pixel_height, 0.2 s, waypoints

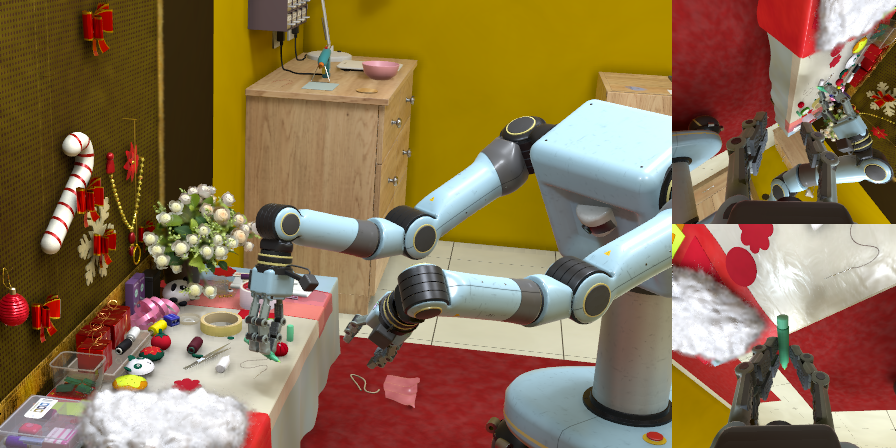R -97 778 1722, -7 96 -28, 65 26 71, 14. L 74 703 1576, -34 69 64, -82 -55 15, 44. Camera 883, 1 30 95, 100 -4 0

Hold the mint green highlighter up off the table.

R268347107500480502486 L362345181
